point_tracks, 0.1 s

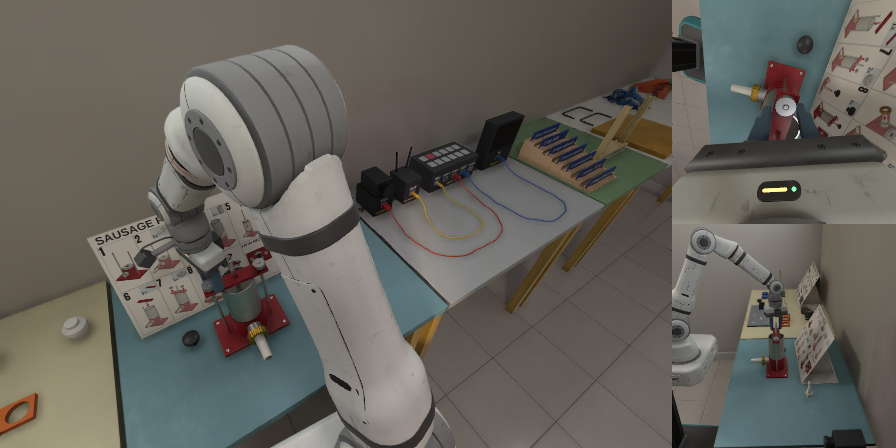R -271 125 681, 0 74 67, -78 -42 47, 35. Base. Camera 775, 0 -74 -67
0: (194.6, 241.8, 0.601)
1: (218.8, 286.9, 0.669)
2: (203.9, 274.1, 0.694)
base: (0.000, 0.000, 0.000)

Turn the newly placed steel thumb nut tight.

0: (188.9, 243.7, 0.597)
1: (214.1, 288.7, 0.664)
2: (199.4, 275.9, 0.690)
